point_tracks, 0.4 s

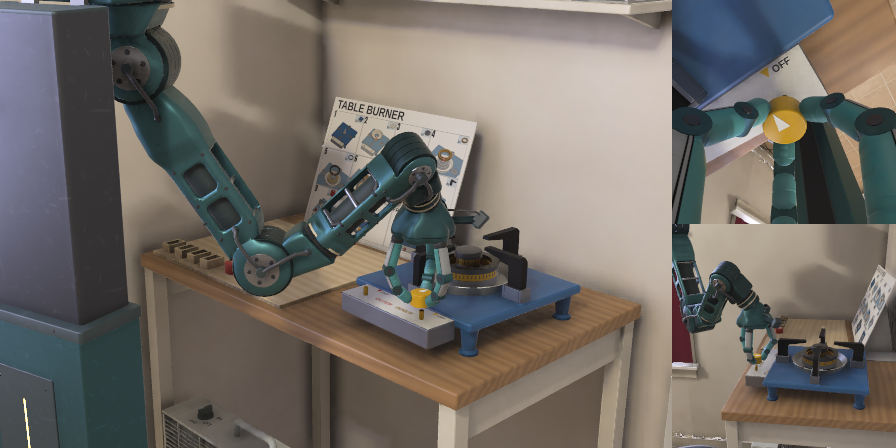R 135 110 1492, 0 96 29, -42 27 -87, 26, tips 0 -20 152, 19 11 152, -19 11 152. Base. Camera 646, 0 -96 -29
0: (422.4, 220.0, 1.457)
1: (425.1, 287.8, 1.512)
2: (415.3, 297.5, 1.472)
3: (0.000, -0.020, 0.152)
4: (0.019, 0.011, 0.152)
5: (-0.019, 0.011, 0.152)
base: (0.000, 0.000, 0.000)

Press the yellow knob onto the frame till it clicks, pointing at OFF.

0: (422.1, 222.7, 1.458)
1: (423.7, 291.9, 1.507)
2: (417.0, 298.6, 1.479)
3: (0.000, 0.000, 0.141)
4: (-0.005, -0.005, 0.137)
5: (0.005, -0.004, 0.137)
